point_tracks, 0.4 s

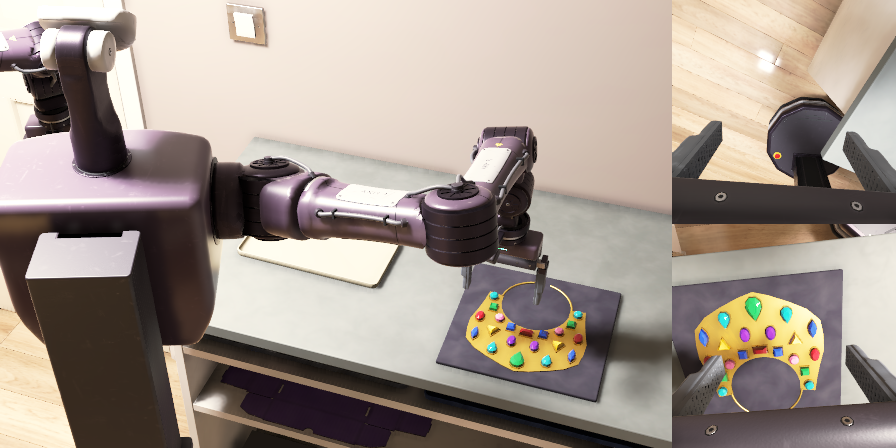R 280 108 1722, 3 78 63, -93 -20 30, 110. L -506 -97 1933, 3 78 63, 100 -3 -2, 110. Base. Camera 1320, -3 -78 -63
0: (506.0, 232.3, 1.647)
1: (539.1, 295.8, 1.702)
2: (463.6, 278.8, 1.741)
10: (55.7, 118.5, 1.858)
11: (102.6, 171.0, 1.932)
12: (34.4, 172.8, 1.935)
base: (0.000, 0.000, 0.000)

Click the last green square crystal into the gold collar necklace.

done
